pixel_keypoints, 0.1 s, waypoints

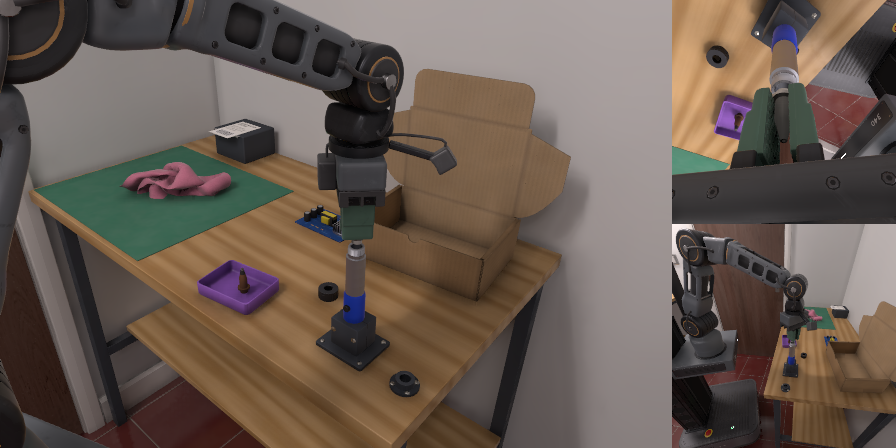R 26 2 643, 0 87 49, 7 49 -87, 11. Camera 510, 1 -88 -48

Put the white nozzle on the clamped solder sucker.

R522379509518506501520518516
